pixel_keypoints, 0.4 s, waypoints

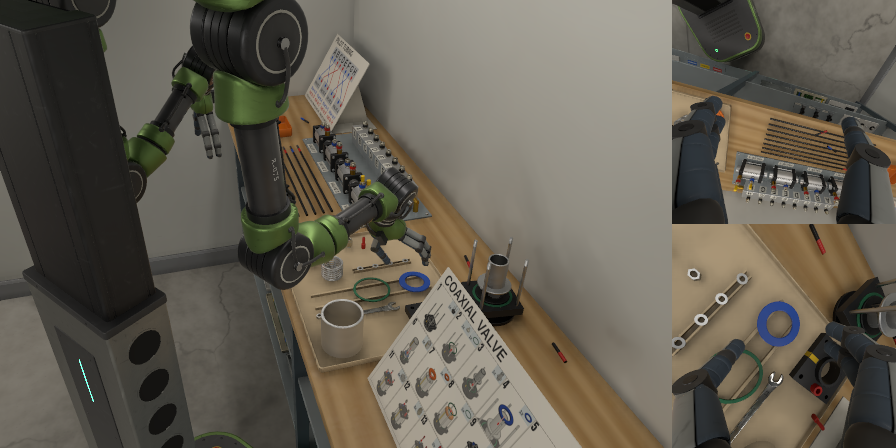R 168 83 1376, 45 67 59, 83 -8 -55, 89, tips 0 -53 146, 12 53 147, -12 53 147. L -344 -219 1495, 0 83 55, -46 -49 74, 126, tips 0 75 145, 12 -74 147, -12 -74 147. Base. Camera 1780, 1 -83 -55

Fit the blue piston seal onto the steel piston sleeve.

R576493511560538515593569502t500500500i500500501m500500500 L364310500 B500500500
